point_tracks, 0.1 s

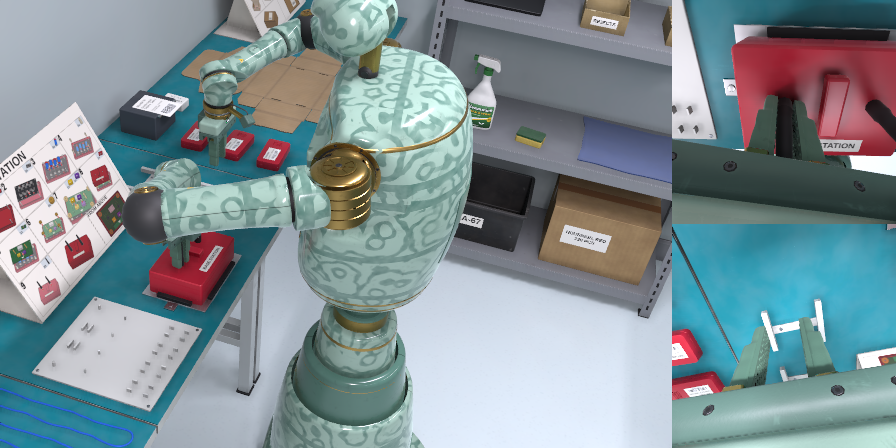R -286 -163 1959, -10 78 62, -30 57 -77, 30. L -333 75 1736, -9 79 61, 48 -50 72, 14. Base. Camera 1226, 10 -79 -61
0: (217.1, 112.4, 1.885)
1: (220.8, 150.2, 1.978)
2: (212.3, 160.7, 1.940)
10: (178.0, 213.6, 1.663)
11: (184.4, 253.8, 1.748)
12: (174.5, 262.4, 1.724)
base: (0.000, 0.000, 0.000)

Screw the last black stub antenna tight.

0: (216.8, 112.4, 1.885)
1: (220.6, 150.2, 1.978)
2: (212.1, 160.7, 1.940)
10: (176.8, 213.5, 1.663)
11: (183.8, 255.7, 1.744)
12: (172.8, 260.5, 1.729)
